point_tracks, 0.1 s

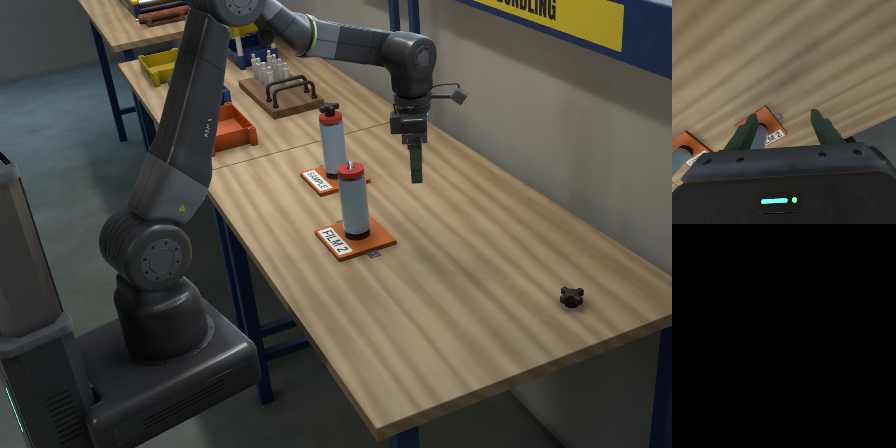R 157 -110 1599, 10 87 48, -9 49 -87, 76. Base. Camera 901, -11 -87 -48
0: (412.5, 108.0, 1.541)
1: (416.0, 155.9, 1.640)
2: (415.9, 177.1, 1.557)
base: (0.000, 0.000, 0.000)

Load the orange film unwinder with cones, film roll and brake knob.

0: (436.0, 118.4, 1.516)
1: (439.4, 166.2, 1.615)
2: (438.7, 188.5, 1.532)
